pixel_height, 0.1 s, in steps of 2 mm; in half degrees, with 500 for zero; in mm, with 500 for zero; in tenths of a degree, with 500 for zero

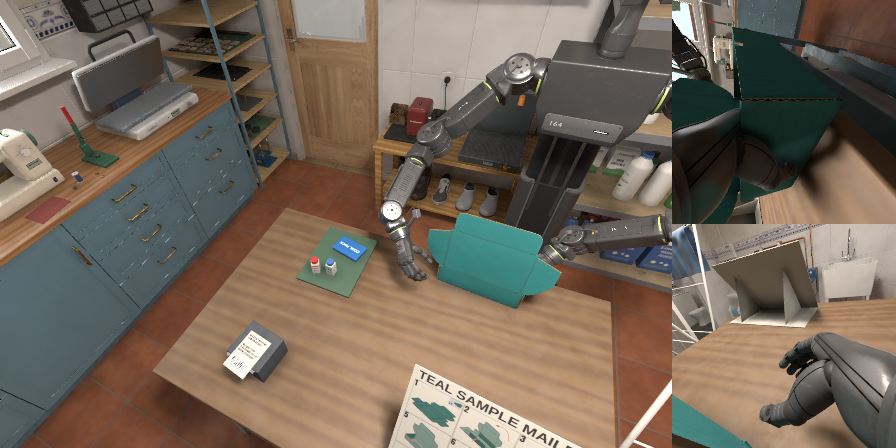R 197 870 638, 73 62 -30, -39 0 -92, 49, tips 13 8 105, 17 70 105, 3 70 105, -11 70 102, -23 72 92. L 492 958 615, -25 77 -58, 91 -1 -40, 4, tips 10 -30 103, 18 -46 104, 4 -48 103, -10 -49 101, -23 -48 92. Base. Camera 1832, -6 71 70, 100 9 0

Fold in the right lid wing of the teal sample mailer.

R427262480499500498501t500501500i500500500m500500500r500500500l500500500 L520287433499501501496t506471486i499513495m500504498r500500500l501502499 B500500500
